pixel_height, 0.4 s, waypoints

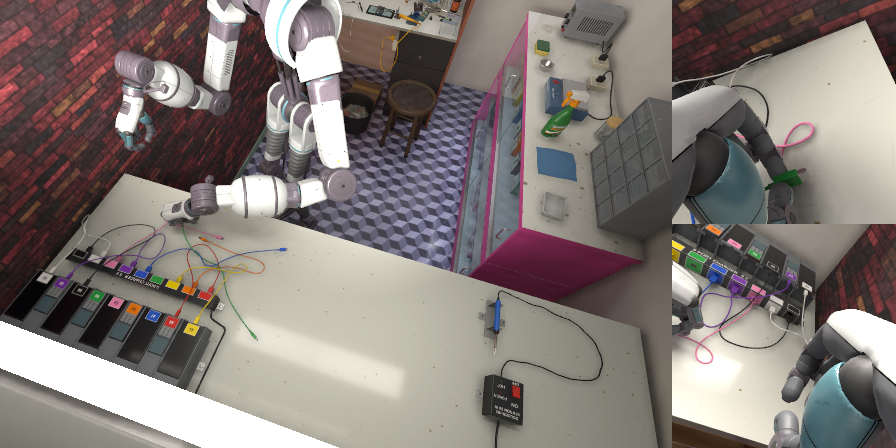R -630 903 831, 0 100 0, -46 0 -89, 2, tips 24 42 133, 27 75 135, 9 54 93. L -510 1086 621, -11 99 9, 99 10 7, 0, tips 25 -46 133, 27 -69 135, 9 -56 79. Base. Camera 1102, 4 86 50, 100 -5 0

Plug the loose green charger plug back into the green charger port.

R144143199500500500499t500499500i500499499m499500500 L186217012503518508500t501493497i502507496m500500500 B500500500
